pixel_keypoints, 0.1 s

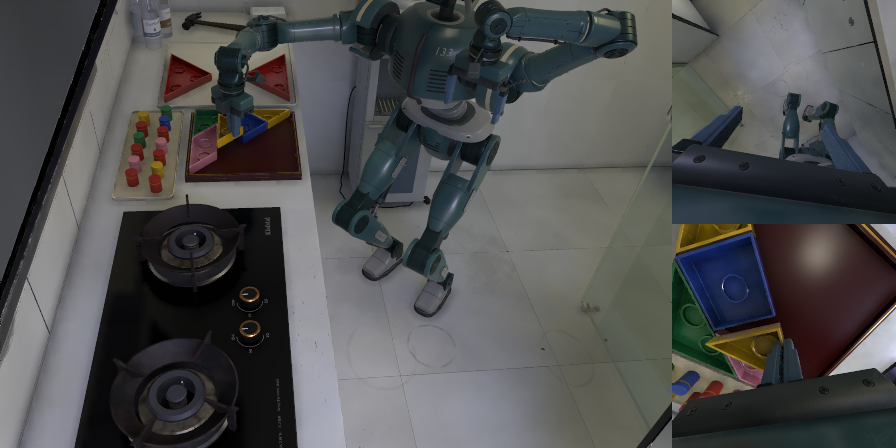R -273 -249 1658, -6 74 67, 78 46 -43, 3. L 306 -262 1396, -6 74 67, -78 -45 43, 110. Base. Camera 1021, 6 -74 -67

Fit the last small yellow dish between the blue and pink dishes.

R396304503396361502400365504 B500500500
